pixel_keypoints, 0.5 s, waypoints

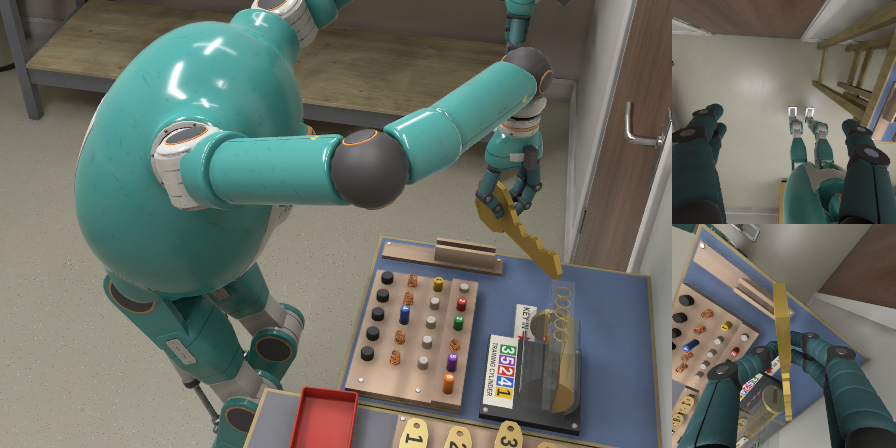R 261 -26 1347, 1 77 64, 89 -30 35, 3, tips 0 -11 145, 12 9 146, -12 9 146. L 312 -299 1541, 0 76 65, -22 63 -74, 126, tips 0 75 145, 12 -74 147, -12 -74 147. Base. Camera 974, 0 -76 -65

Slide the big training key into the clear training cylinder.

R723421508707513510718515503t500528482i500474486m500475486 L684152500
